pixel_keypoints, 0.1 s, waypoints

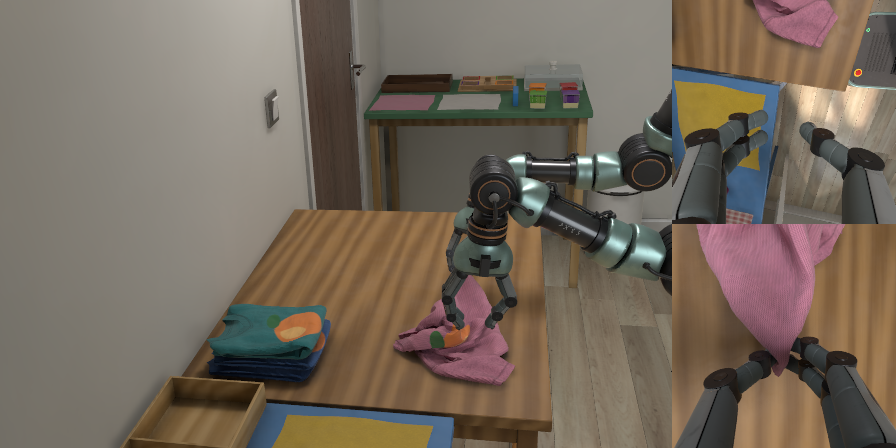R 277 108 1708, -25 96 13, -96 -26 8, 0, tips 0 -11 147, 12 7 148, -12 5 148. L 226 152 1250, -3 89 45, 99 8 -10, 32, tips 0 25 146, 12 -24 147, -12 -24 146. Base. Camera 861, -7 -92 -39

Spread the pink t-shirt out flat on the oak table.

R640496494631576494619571494t500527485i500480489m500479489 L647542500652641500623636500t500500500i500499500m500500500 B502493500
